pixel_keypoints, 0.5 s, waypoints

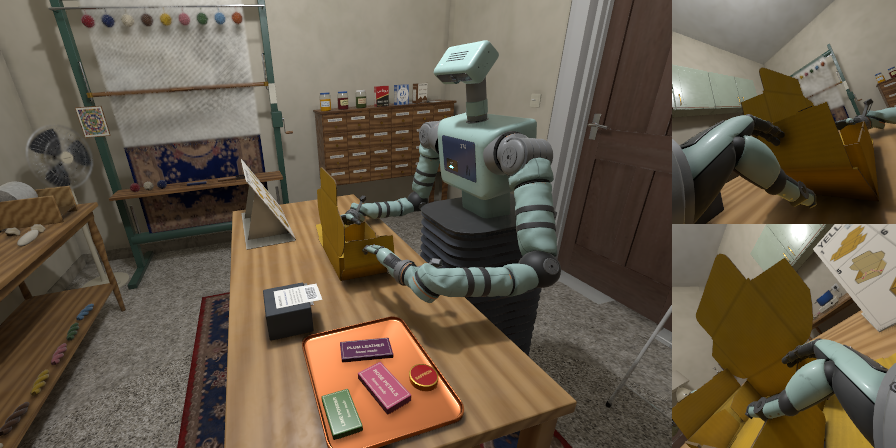R 44 8 1251, 25 37 -89, -97 5 -25, 70, tips 23 0 105, 18 82 106, 7 84 105. L 123 105 973, -18 24 95, 72 70 -4, 76, tips 12 4 105, 17 -86 105, 3 -83 105. Base. Camera 576, -6 -92 -39

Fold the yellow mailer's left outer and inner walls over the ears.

R502487502524503503498505501t489497500i500500500m497498500 L550531529545569517529521533t500501500i500499500m500499500 B500500500
